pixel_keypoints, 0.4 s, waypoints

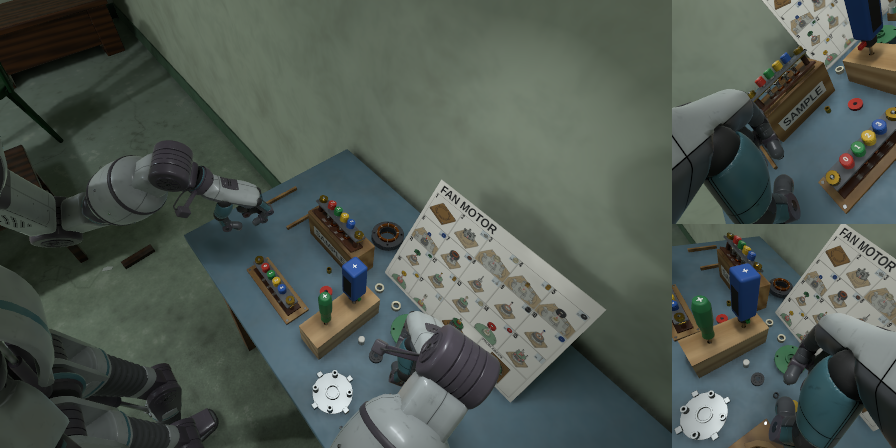R 116 257 811, -27 67 69, 32 -61 72, 8, tips 24 38 133, 26 78 136, 9 54 92. L -219 4 1078, 2 62 78, -95 27 -18, 11, tips 24 -36 133, 26 -80 135, 9 -54 93. Base. Camera 999, -2 -62 -79

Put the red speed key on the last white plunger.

R587655500t500499500i500500500m500500499 L401450499404501499419494501t500500500i499500500m500500500 B500500500
